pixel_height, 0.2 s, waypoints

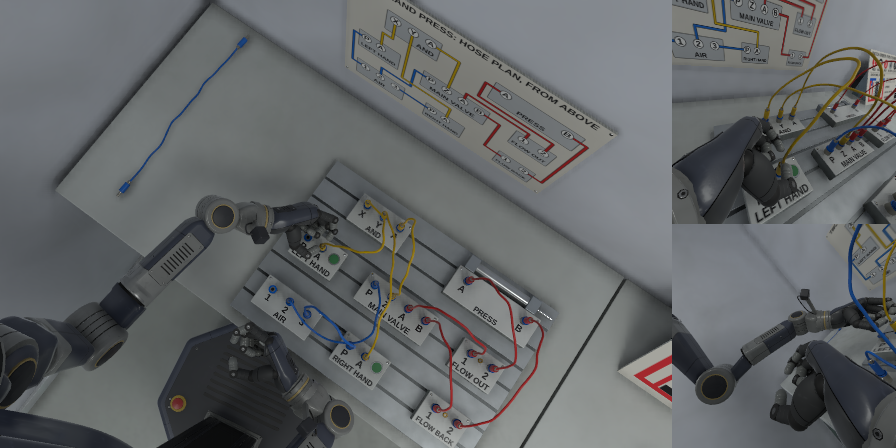R -198 1088 -13, -99 3 14, 13 -29 95, 13, tips 17 27 106, 18 67 108, 6 43 74, -10 40 66, -21 39 60. L -20 1159 191, 52 66 -54, -72 0 -69, 10, tips 18 -29 106, 18 -64 108, 7 -44 72, -10 -40 64, -21 -39 58. Base. Camera 1237, 0 98 20, 100 0 0

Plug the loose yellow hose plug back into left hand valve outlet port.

R227348148500500500501t500500500i500500500m500500500r500500500l501500499 L324245078500500500501t500501500i500499500m500500502r500500501l500500502 B500500500
